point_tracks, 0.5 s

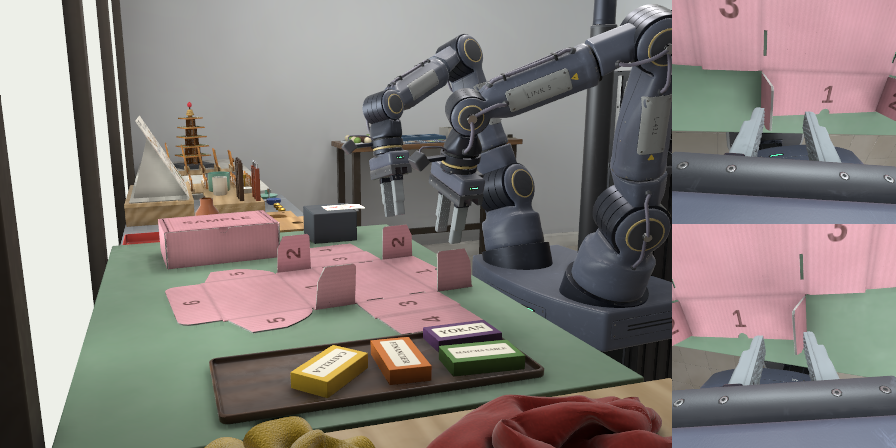R 126 -29 1389, 11 99 -2, -34 6 94, 40. L 206 12 1185, -7 90 43, -35 -42 84, 41. Base. Camera 377, -2 -98 -21
0: (387.3, 154.0, 1.392)
1: (399.5, 208.3, 1.361)
2: (387.7, 210.4, 1.417)
10: (457.2, 168.3, 1.134)
11: (439.4, 222.7, 1.210)
12: (455.7, 237.0, 1.159)
base: (0.000, 0.000, 0.000)

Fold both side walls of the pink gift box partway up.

0: (350.4, 151.7, 1.453)
1: (358.4, 205.8, 1.442)
2: (348.2, 203.7, 1.497)
10: (458.5, 175.6, 1.037)
11: (444.5, 241.2, 1.099)
12: (463.5, 252.2, 1.044)
